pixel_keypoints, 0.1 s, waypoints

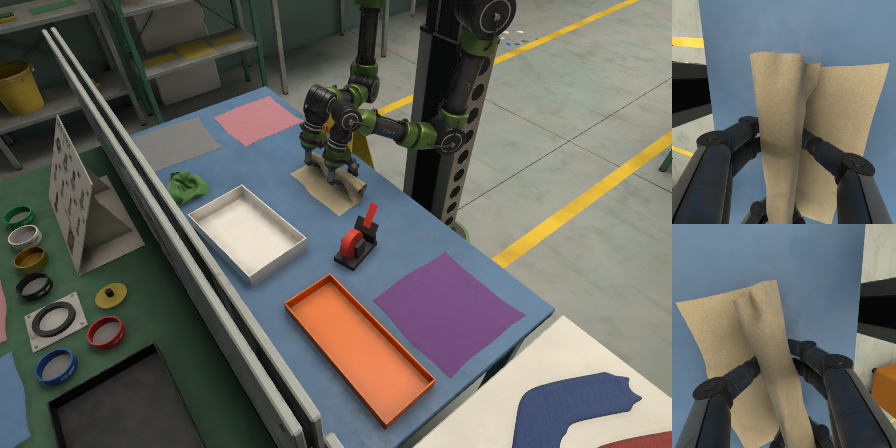R -44 -215 1448, 25 53 81, 79 -60 15, 13, tips 0 -21 146, 12 8 148, -12 10 146. L 31 -144 1378, 25 53 81, -76 63 -18, 19, tips 0 19 144, 12 -18 146, -12 -17 146. Base. Camera 944, -3 -69 -72

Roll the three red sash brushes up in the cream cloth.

R471380502485411506489404502t500511496i500490496m500494498 L495407503507438508512430502t500494498i500505498m500504499 B500500500
